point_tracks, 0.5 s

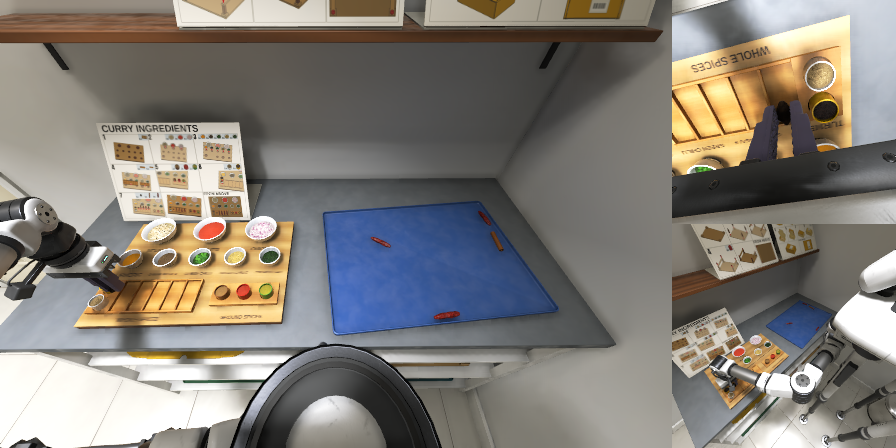R -523 144 564, 0 68 73, -100 2 -2, 15. Base. Head 0 48. Camera 593, 0 -67 -74
0: (70.0, 254.7, 0.476)
1: (118.9, 284.5, 0.565)
2: (103.8, 284.8, 0.564)
base: (0.000, 0.000, 0.000)
head: (0.000, 0.837)

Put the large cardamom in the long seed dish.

0: (82.5, 264.6, 0.498)
1: (126.9, 291.8, 0.586)
2: (114.0, 292.0, 0.586)
head: (-0.002, 0.837)
